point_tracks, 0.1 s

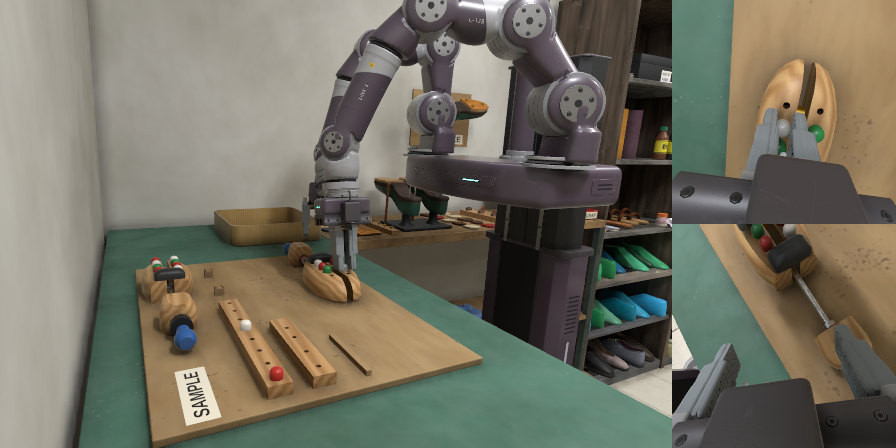R -15 18 990, 1 88 -48, -100 -1 -5, 94. L 16 73 815, 4 100 4, -91 5 -41, 15. Base. Camera 298, 3 -98 -19
0: (328.1, 187.1, 1.047)
1: (353.1, 231.4, 0.993)
2: (303.4, 230.7, 0.987)
10: (340.9, 198.3, 0.811)
11: (335.1, 262.8, 0.808)
12: (351.6, 261.1, 0.822)
base: (0.000, 0.000, 0.000)

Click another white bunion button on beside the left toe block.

0: (328.0, 187.2, 1.047)
1: (353.0, 231.5, 0.993)
2: (303.3, 230.8, 0.987)
10: (340.8, 199.2, 0.810)
11: (338.4, 263.4, 0.811)
12: (347.9, 262.5, 0.819)
